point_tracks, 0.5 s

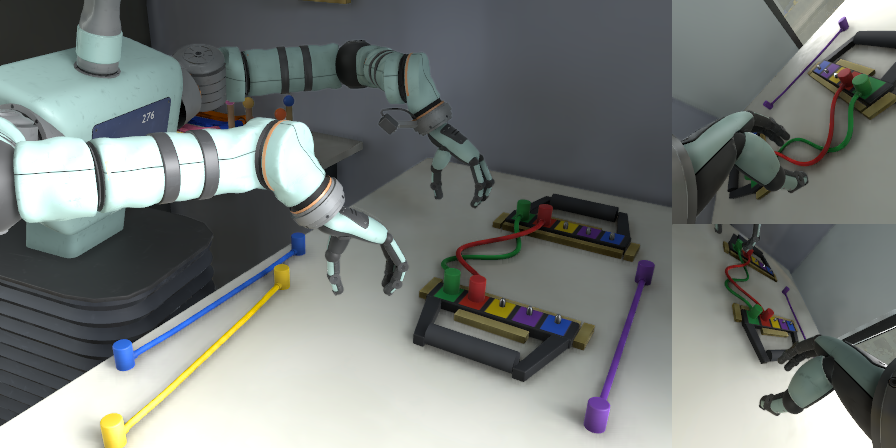R 33 74 820, 2 90 43, 99 -6 9, 48, tips 13 9 105, 20 70 106, 5 70 106. L 193 -44 1069, 1 91 42, -89 -19 41, 48, tips 13 -9 104, 20 -69 105, 6 -70 105. Base. Camera 516, 0 -90 -43
0: (361.9, 192.4, 0.769)
1: (334.3, 285.1, 0.817)
2: (389.3, 281.4, 0.823)
3: (0.013, 0.009, 0.105)
4: (0.020, 0.070, 0.106)
5: (0.005, 0.070, 0.106)
10: (461.8, 122.3, 1.019)
11: (436.2, 191.8, 1.084)
12: (477.2, 198.9, 1.055)
13: (0.013, -0.009, 0.104)
14: (0.020, -0.069, 0.105)
15: (0.006, -0.070, 0.105)
base: (0.000, 0.000, 0.000)

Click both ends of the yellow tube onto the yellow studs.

0: (267.0, 217.5, 0.711)
1: (242.2, 315.4, 0.759)
2: (302.5, 311.8, 0.765)
10: (395.2, 132.0, 0.978)
11: (374.6, 201.4, 1.049)
12: (409.9, 213.6, 1.008)
14: (0.020, -0.070, 0.105)
